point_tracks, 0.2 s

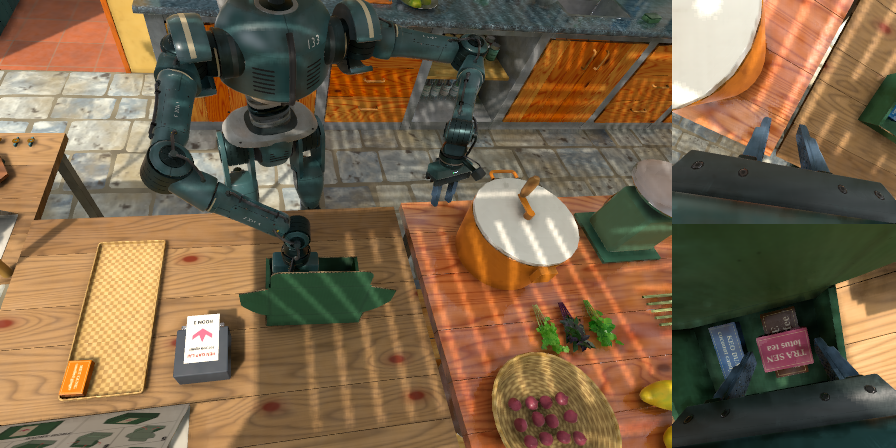R -110 171 1026, -10 73 67, -99 0 -15, 81. L 296 -69 1092, -2 75 67, -91 25 -32, 36. Base. Camera 1023, 12 -57 -81
0: (294.7, 257.3, 0.946)
1: (312.4, 287.5, 1.034)
2: (273.9, 288.3, 1.019)
10: (450.1, 162.0, 1.012)
11: (432.3, 200.8, 1.083)
12: (448.9, 196.1, 1.100)
base: (0.000, 0.000, 0.000)

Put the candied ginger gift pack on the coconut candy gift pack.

0: (291.9, 249.3, 0.923)
1: (310.1, 281.5, 1.010)
2: (271.1, 282.3, 0.995)
10: (449.9, 161.9, 1.012)
11: (432.2, 200.7, 1.083)
12: (448.8, 196.0, 1.101)
